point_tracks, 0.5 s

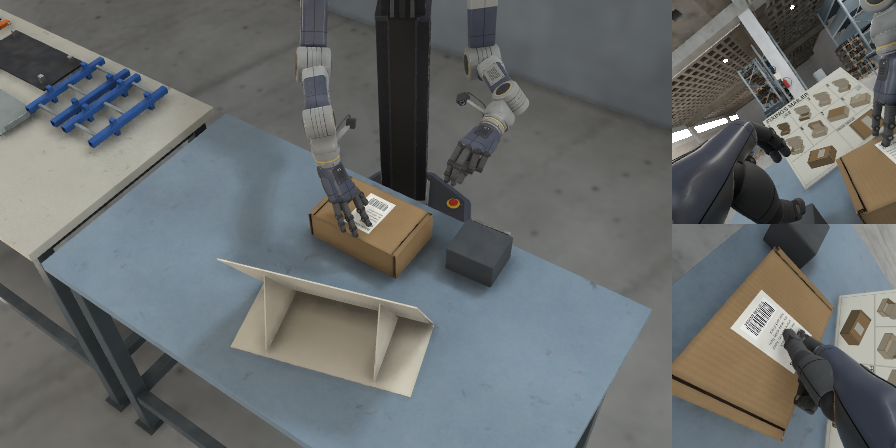R -9 -45 1854, -30 55 78, 70 68 -21, 0, tips 56 103 74, 31 145 94, 6 36 72, -17 145 98, -39 121 88. L 276 -105 1748, -35 91 24, 45 -7 89, 52, tips 15 -13 125, 24 -80 126, 7 -80 125, -10 -40 66, -21 -39 59. Base. Camera 2284, -7 -67 -74
0: (346.6, 174.9, 1.760)
1: (328.5, 201.6, 1.856)
2: (334.3, 207.2, 1.852)
3: (0.056, 0.103, 0.074)
4: (0.031, 0.145, 0.094)
5: (0.006, 0.036, 0.072)
6: (-0.017, 0.145, 0.098)
7: (-0.039, 0.121, 0.088)
10: (475.6, 128.5, 1.719)
11: (459.9, 177.2, 1.780)
12: (450.1, 177.6, 1.716)
13: (0.015, -0.013, 0.125)
14: (0.024, -0.080, 0.126)
15: (0.007, -0.080, 0.125)
16: (-0.010, -0.040, 0.066)
17: (-0.021, -0.039, 0.059)
base: (0.000, 0.000, 0.000)

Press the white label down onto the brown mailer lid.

0: (345.0, 179.0, 1.762)
1: (325.8, 204.1, 1.859)
2: (331.4, 209.8, 1.855)
3: (0.056, 0.103, 0.075)
4: (0.026, 0.144, 0.097)
7: (-0.039, 0.122, 0.087)
10: (475.3, 129.0, 1.718)
11: (459.7, 177.8, 1.780)
12: (449.9, 178.2, 1.716)
14: (0.023, -0.080, 0.126)
